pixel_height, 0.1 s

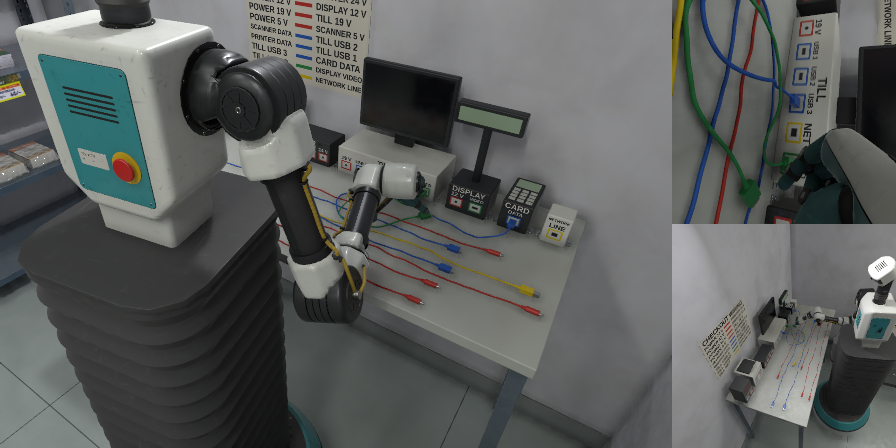R 230 634 960, 65 72 24, -35 0 94, 19, tips 16 23 125, 15 71 125, 6 43 74, -10 40 66, -21 39 59. Base. Camera 695, 2 59 81, 100 -3 0

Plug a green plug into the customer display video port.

R418203061t500500500i500500500m500500499r500500499l501500499 B500500500
